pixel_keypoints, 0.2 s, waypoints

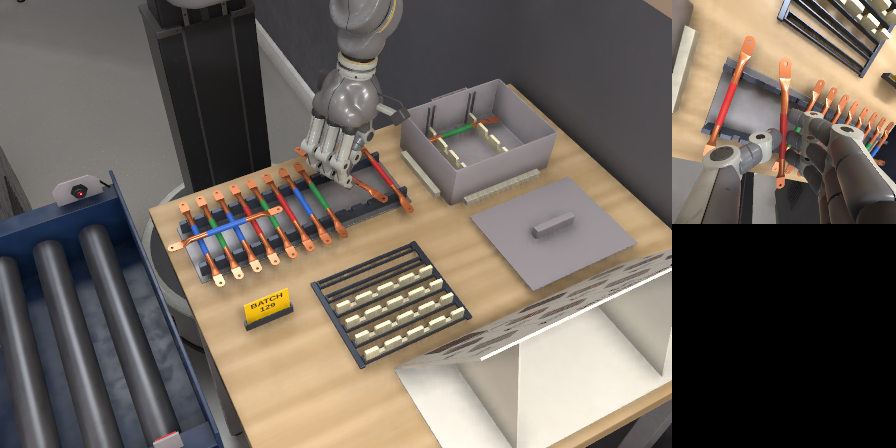R 7 -97 1140, -13 77 62, -63 42 -65, 4, tips 0 -15 175, 30 12 179, 0 12 178, -30 12 178. Base. Camera 1714, -1 -66 -75

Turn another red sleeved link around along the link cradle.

R512309499508402496505410497t500514494i500491497m500492497r500492497 B500500500
